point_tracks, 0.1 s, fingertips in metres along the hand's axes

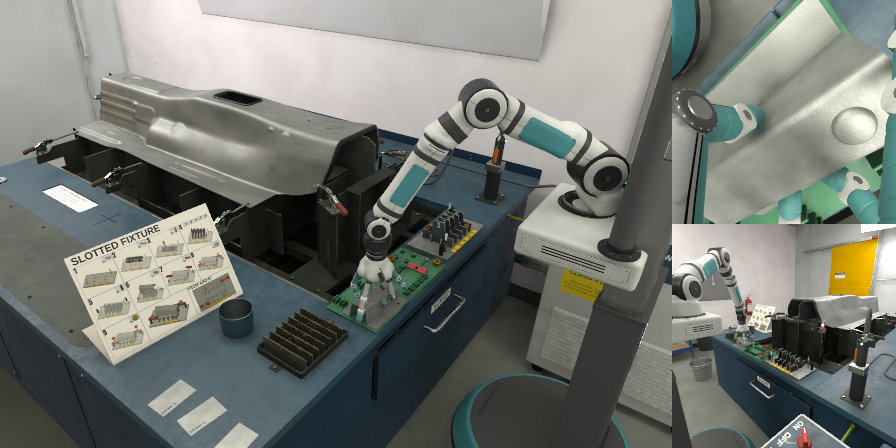R 112 218 1524, -1 86 50, -71 -36 61, 54, tips 0 -34 146, 102 -33 139, 17 29 146, -18 33 145, -102 -33 139. Base. Camera 996, 0 -87 -50
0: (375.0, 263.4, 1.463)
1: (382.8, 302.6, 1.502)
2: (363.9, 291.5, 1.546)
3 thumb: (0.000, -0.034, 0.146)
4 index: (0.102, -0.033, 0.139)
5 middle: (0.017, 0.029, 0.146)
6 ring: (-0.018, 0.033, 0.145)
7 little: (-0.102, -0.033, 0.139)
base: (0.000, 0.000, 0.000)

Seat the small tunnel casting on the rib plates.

0: (375.0, 263.2, 1.464)
1: (380.9, 301.4, 1.506)
2: (365.8, 292.5, 1.542)
3 thumb: (0.000, -0.003, 0.128)
4 index: (0.099, -0.032, 0.140)
5 middle: (0.005, 0.001, 0.132)
6 ring: (-0.012, 0.009, 0.136)
7 little: (-0.098, -0.032, 0.141)
